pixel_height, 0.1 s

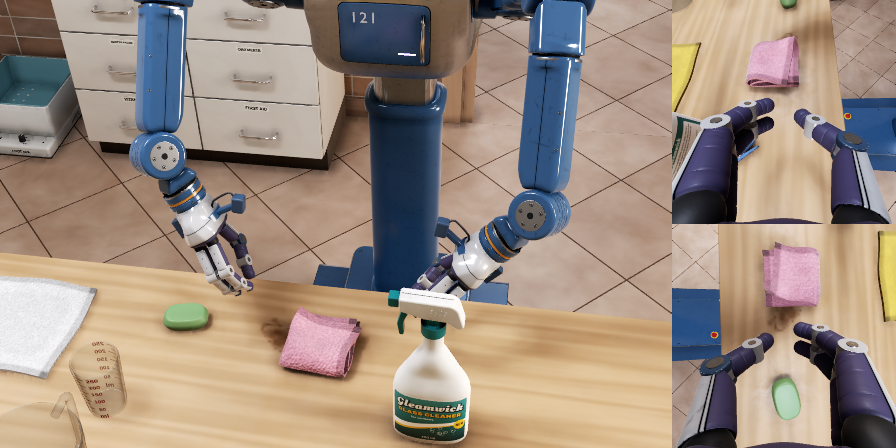R -192 1011 1044, 46 85 -25, -19 -18 -97, 22, tips 0 -20 146, 12 19 146, -12 19 147. L 76 1017 994, -71 70 3, 18 15 97, 22, tips 0 20 145, 12 -19 147, -12 -19 146. Camera 1113, -3 66 75, 100 5 0

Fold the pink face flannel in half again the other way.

R246278101498500500501t500500500i500500500m500500500 L412300096498499498501t500501500i500500500m500500500
